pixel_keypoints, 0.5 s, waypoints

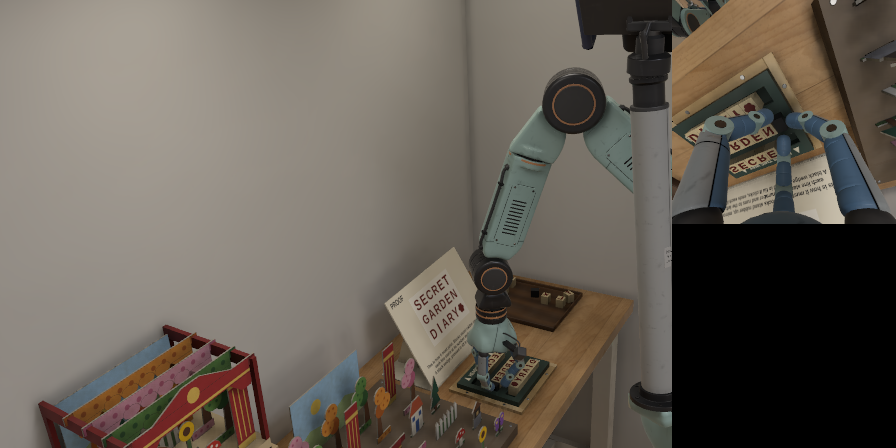R 317 318 1488, 10 92 39, -99 5 13, 23, tips 0 -22 146, 10 6 146, -22 12 146. Base. Camera 943, -10 -92 -39

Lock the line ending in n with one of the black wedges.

R653650497666726497642727498t500501500i508505500m502499501
